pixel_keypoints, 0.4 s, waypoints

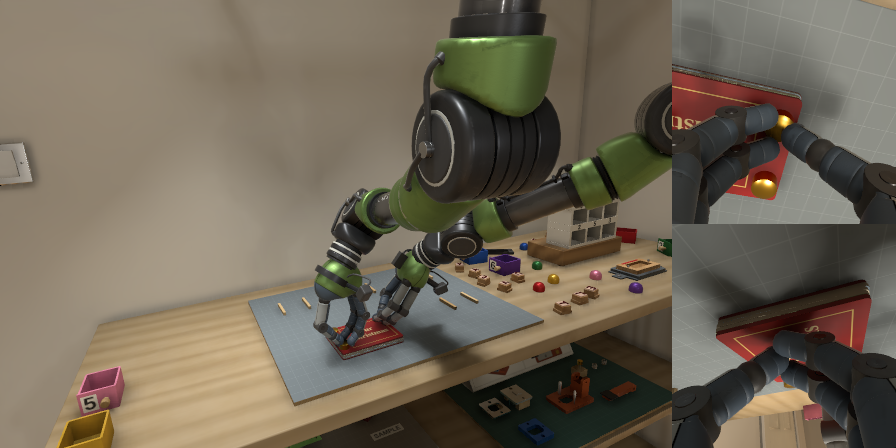R 94 189 773, -55 84 5, 18 17 -97, 0, tips 0 -6 144, 12 2 143, -12 4 146. L 12 212 704, 7 97 24, -86 18 -48, 1, tips 0 7 142, 12 -12 145, -12 -10 145. Base. Camera 415, -7 -97 -24

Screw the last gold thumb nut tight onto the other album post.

R578567501544637501547643501t500501499i500503502m500500499 L501580503500668512509669494t500479487i500519491m500517491
